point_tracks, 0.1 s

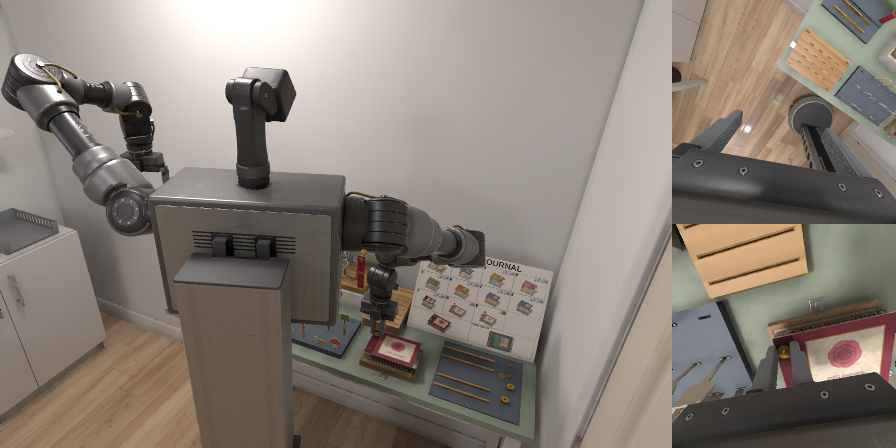R 135 350 1383, -3 89 45, 91 21 -36, 18. L -571 -98 1286, -3 89 45, 100 6 -6, 110. Base. Camera 1797, 3 -89 -45
0: (379.0, 300.3, 1.329)
1: (370.8, 328.4, 1.390)
2: (381.8, 331.9, 1.376)
10: (140.1, 152.7, 1.232)
11: (168.0, 192.1, 1.282)
12: (126.5, 189.7, 1.290)
base: (0.000, 0.000, 0.000)

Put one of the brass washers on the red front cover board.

0: (378.9, 300.2, 1.330)
1: (368.6, 327.5, 1.394)
2: (384.0, 332.3, 1.375)
